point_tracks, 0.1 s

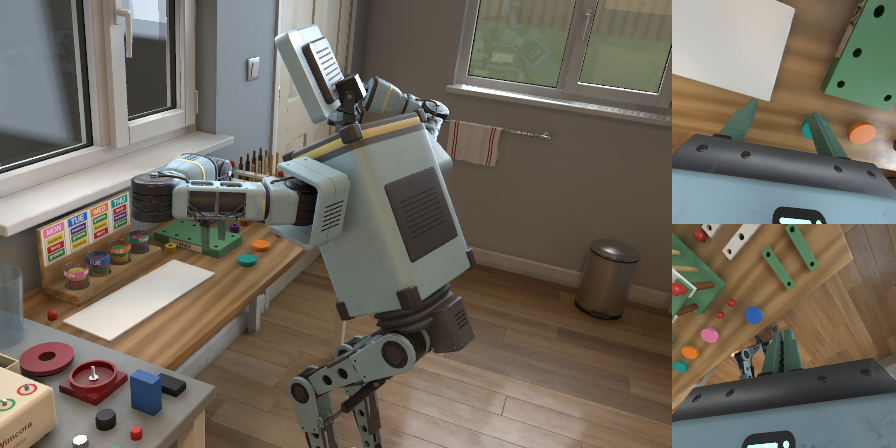R 19 -279 2141, -9 92 39, 74 -20 64, 3. L -344 48 1710, -9 92 39, 36 -33 87, 73. Base. Camera 832, 9 -92 -39
0: (343.7, 110.2, 2.094)
1: (338.1, 144.2, 2.133)
2: (342.9, 143.4, 2.148)
10: (213.3, 200.2, 1.663)
11: (221.5, 234.2, 1.750)
12: (203.8, 246.0, 1.670)
base: (0.000, 0.000, 0.000)

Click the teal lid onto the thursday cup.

0: (343.7, 110.1, 2.094)
1: (337.7, 144.3, 2.132)
2: (343.2, 143.4, 2.149)
10: (230.4, 200.9, 1.692)
11: (237.8, 234.0, 1.780)
12: (221.1, 245.8, 1.699)
